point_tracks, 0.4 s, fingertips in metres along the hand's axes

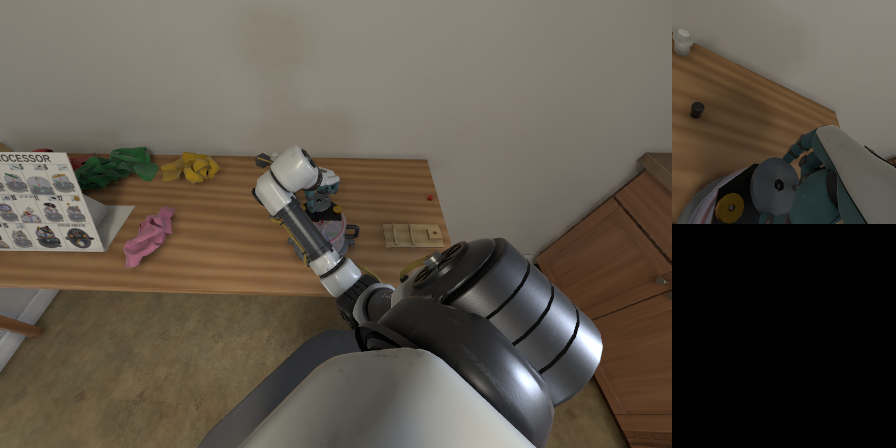R -49 -70 724, 1 61 79, 42 -72 56, 41, tips 16 9 124, 15 85 125, 6 45 63, -10 43 56, -22 42 51. Base. Head -43 53. Camera 690, 0 -61 -80
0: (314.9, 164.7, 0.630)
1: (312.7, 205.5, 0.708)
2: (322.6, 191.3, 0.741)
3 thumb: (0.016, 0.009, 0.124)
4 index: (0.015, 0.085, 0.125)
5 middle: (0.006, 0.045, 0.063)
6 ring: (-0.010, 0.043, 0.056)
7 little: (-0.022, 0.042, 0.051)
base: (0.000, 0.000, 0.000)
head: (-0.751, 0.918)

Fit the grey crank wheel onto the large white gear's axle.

0: (315.5, 167.9, 0.637)
1: (314.5, 206.1, 0.719)
2: (321.8, 195.5, 0.744)
3 thumb: (0.016, 0.024, 0.123)
4 index: (0.016, 0.070, 0.124)
5 middle: (0.006, 0.045, 0.062)
6 ring: (-0.011, 0.043, 0.055)
7 little: (-0.021, 0.041, 0.051)
head: (-0.749, 0.919)
